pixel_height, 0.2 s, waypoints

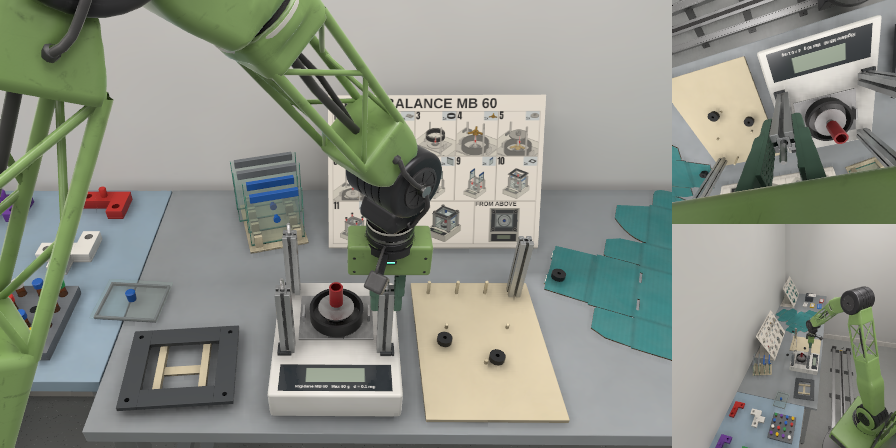R 65 660 605, 0 100 0, -100 0 2, 22. Base. Camera 814, -1 64 77, 100 1 0

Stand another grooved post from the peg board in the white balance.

R385306154500500500515
